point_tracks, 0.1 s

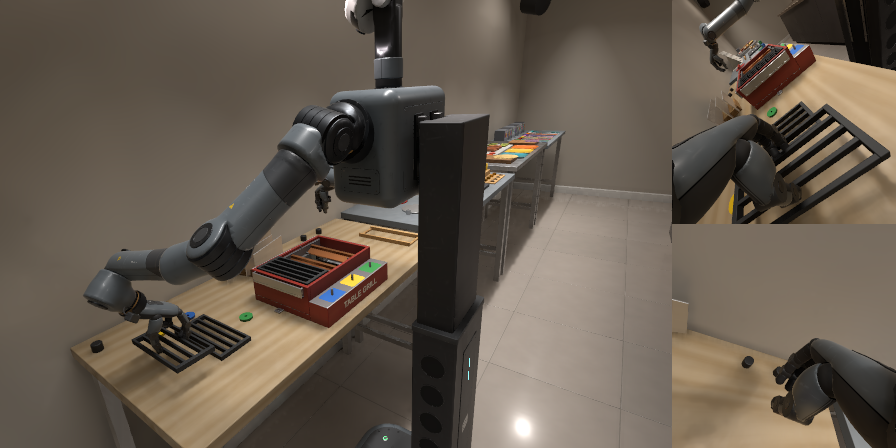R -56 -66 1659, 6 94 33, -48 -26 84, 17, tips 17 30 123, 25 64 125, 6 63 124, -13 40 66. L -424 302 964, 5 94 33, -59 30 -75, 49, tips 16 -14 124, 26 -79 125, 6 -80 124, -14 -42 56. Base. Camera 656, -6 -94 -33
0: (320.4, 181.7, 1.619)
1: (324.3, 209.1, 1.643)
2: (320.6, 207.2, 1.674)
3: (0.017, 0.030, 0.123)
4: (0.025, 0.064, 0.125)
5: (0.006, 0.063, 0.124)
6: (-0.013, 0.040, 0.066)
10: (161.0, 299.6, 0.924)
11: (158.1, 347.5, 0.938)
12: (182.7, 333.3, 0.990)
13: (0.016, -0.014, 0.124)
14: (0.026, -0.079, 0.125)
15: (0.006, -0.080, 0.124)
16: (-0.014, -0.042, 0.056)
base: (0.000, 0.000, 0.000)

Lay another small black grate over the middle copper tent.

0: (320.6, 181.8, 1.619)
1: (324.4, 209.2, 1.644)
2: (320.7, 207.3, 1.674)
3: (0.017, 0.031, 0.124)
5: (0.006, 0.064, 0.124)
10: (172.5, 281.2, 0.938)
11: (172.0, 327.4, 0.956)
12: (190.6, 317.3, 0.997)
13: (0.020, -0.051, 0.113)
14: (0.025, -0.061, 0.122)
15: (0.006, -0.061, 0.119)
16: (-0.013, -0.042, 0.056)
